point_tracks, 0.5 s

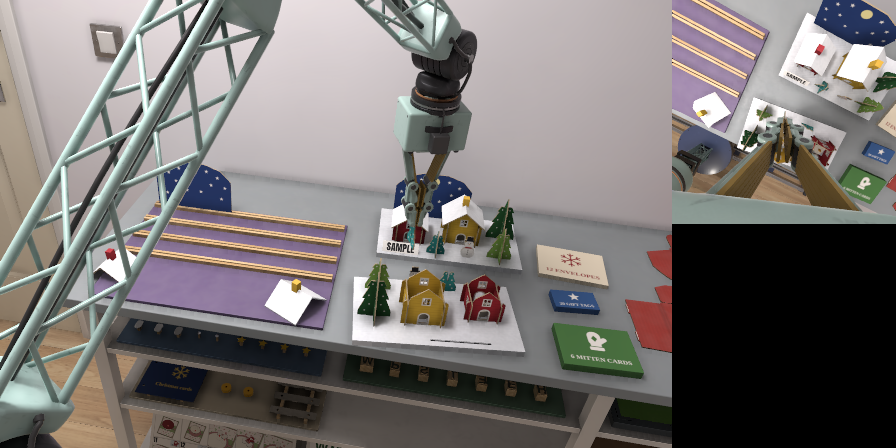R 162 -21 1201, -7 82 57, 98 -5 19, 2. Camera 857, 5 -82 -57
0: (423.5, 161.1, 1.132)
1: (409.4, 212.9, 1.199)
2: (419.4, 212.4, 1.203)

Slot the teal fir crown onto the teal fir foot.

0: (465.3, 181.6, 1.135)
1: (449.9, 231.6, 1.204)
2: (459.6, 232.2, 1.204)
